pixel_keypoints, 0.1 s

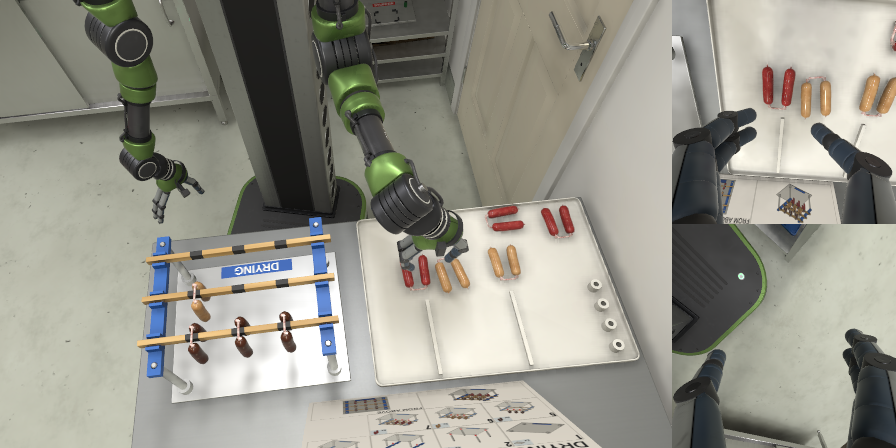R -457 -60 1491, -6 60 80, -70 55 -46, 126, tips 0 -75 146, 12 74 147, -12 74 147. L 184 68 1001, 5 47 88, 100 -9 0, 60, tips 0 39 146, 12 -38 146, -12 -38 147. Base. Camera 1820, -6 -50 -87

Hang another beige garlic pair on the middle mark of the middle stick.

R336427500t500500500i500500500m500500500 L618513535626548533592562527t500499500i500500500m500500500 B500500500
